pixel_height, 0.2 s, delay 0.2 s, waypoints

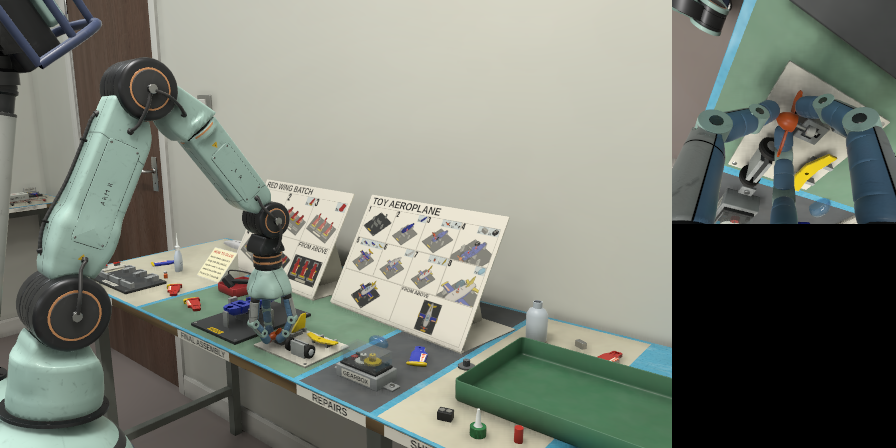R -145 486 1169, 1 100 0, 68 0 73, 18, tips 0 -13 147, 18 10 147, -15 9 147. Base. Camera 518, 0 21 98, 100 2 0

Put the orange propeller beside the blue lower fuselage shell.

R270326049500499500483t500503499i494497497m506497497 B501501500
